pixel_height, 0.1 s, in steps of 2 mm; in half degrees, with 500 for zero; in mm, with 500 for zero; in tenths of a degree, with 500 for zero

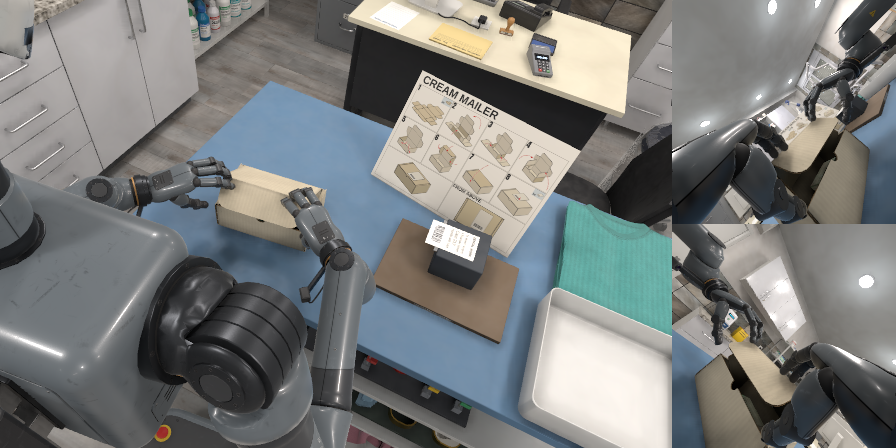R 10 778 630, -28 65 70, -42 -74 52, 69, tips 17 4 123, 27 90 125, 6 89 125, -16 90 121. L -173 779 686, 64 66 40, -65 74 -17, 70, tips 17 -4 124, 27 -90 125, 6 -90 125, -16 -90 121. Base. Camera 1767, 9 78 62, 99 -12 0

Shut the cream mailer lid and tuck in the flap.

R296220494499501500499t500500500i500500500m500497500r500500500 L214192494500499501501t500500500i500500500m500500500r500499500 B500500500
